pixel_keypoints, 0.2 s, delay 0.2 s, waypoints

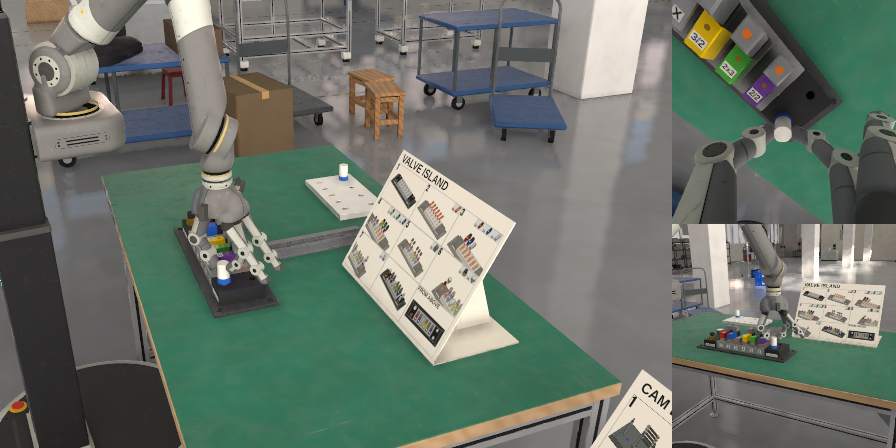R -235 79 1519, 0 90 43, 91 18 -37, 18, tips 0 -24 175, 30 112 168, 0 18 176, -30 115 166. Base. Camera 809, 0 -91 -42

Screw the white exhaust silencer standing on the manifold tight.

R384477500384551501391558499t500518493i500497502m500478491r500494504 B499500500
